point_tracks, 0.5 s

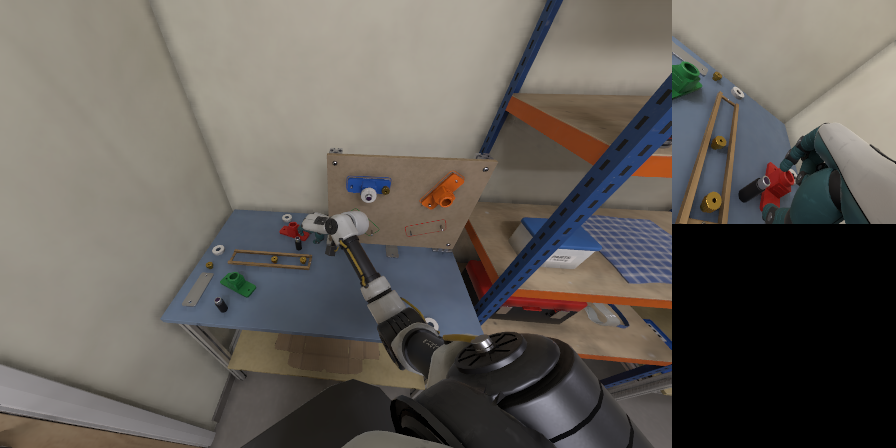R -99 48 810, -27 46 84, -86 -50 0, 24, tips 15 20 124, 15 73 125, 6 43 74, -10 40 66, -21 39 60. Base. Head -30 42. Camera 1544, 0 -74 -67
0: (314.2, 220.5, 0.709)
1: (313.0, 239.3, 0.810)
2: (302.5, 233.2, 0.810)
3: (0.015, 0.020, 0.124)
4: (0.015, 0.073, 0.125)
5: (0.006, 0.043, 0.074)
6: (-0.010, 0.040, 0.066)
7: (-0.021, 0.039, 0.060)
base: (0.000, 0.000, 0.000)
head: (-0.521, 0.732)

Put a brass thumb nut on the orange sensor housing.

0: (314.3, 220.6, 0.709)
1: (313.0, 239.4, 0.810)
2: (302.6, 233.3, 0.810)
3: (0.015, 0.019, 0.124)
4: (0.015, 0.074, 0.125)
6: (-0.010, 0.040, 0.067)
base: (0.046, 0.004, 0.201)
